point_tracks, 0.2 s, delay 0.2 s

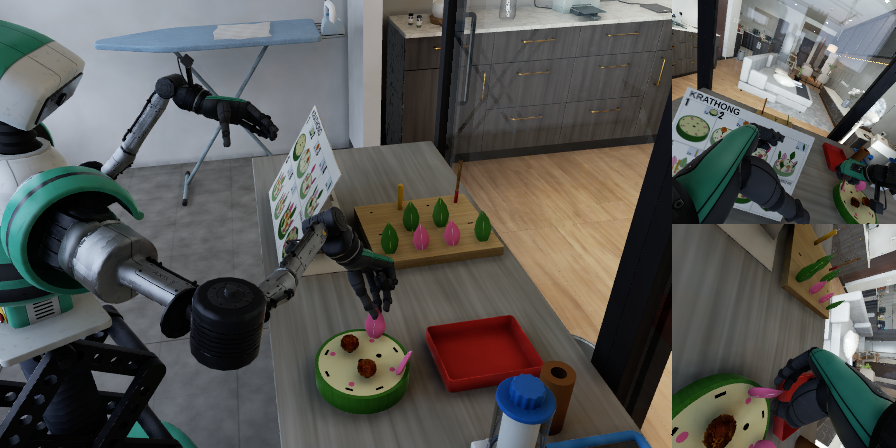R 83 166 1161, 32 94 6, 51 -23 83, 20, tips 15 28 125, 25 62 127, 7 63 125, -10 41 59, -22 40 54. L -192 -198 1321, 49 81 -33, -83 30 -47, 96, tips 15 12 123, 21 -106 124, 4 -106 125, -13 -107 122, -28 -104 102. Base. Camera 867, -3 -84 -54
0: (357.6, 250.0, 1.153)
1: (372.6, 310.8, 1.144)
2: (381.6, 303.8, 1.177)
3: (0.015, 0.028, 0.125)
4: (0.025, 0.062, 0.127)
5: (0.007, 0.063, 0.125)
6: (-0.010, 0.041, 0.059)
7: (-0.022, 0.040, 0.054)
10: (226.8, 95.5, 1.360)
11: (225.9, 141.1, 1.293)
12: (272.3, 129.0, 1.348)
13: (0.015, 0.012, 0.123)
14: (0.021, -0.106, 0.124)
15: (0.004, -0.106, 0.125)
16: (-0.013, -0.107, 0.122)
17: (-0.028, -0.104, 0.102)
base: (0.000, 0.000, 0.000)

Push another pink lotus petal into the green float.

0: (364.8, 221.3, 1.085)
1: (375.7, 287.7, 1.073)
2: (388.5, 278.4, 1.120)
3: (0.015, 0.021, 0.125)
4: (0.024, 0.073, 0.126)
5: (0.007, 0.072, 0.125)
6: (-0.010, 0.041, 0.064)
7: (-0.021, 0.038, 0.057)
